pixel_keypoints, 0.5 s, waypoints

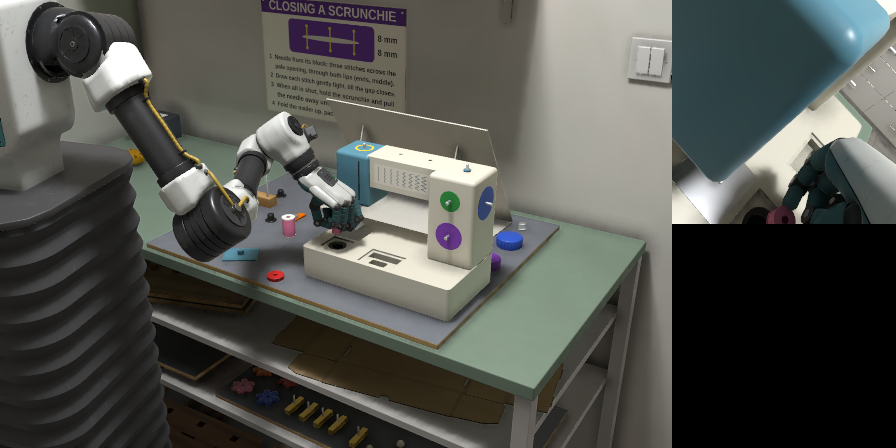R 1 16 1532, 1 90 43, 94 15 -32, 8, tips 17 30 106, 18 62 108, 6 44 71, -10 40 64, -22 40 57. Base. Camera 1570, -2 -91 -42

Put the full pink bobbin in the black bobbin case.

R500442508495524505505526506t500500499i500498499m500500500r500500500l500500500 B500500500
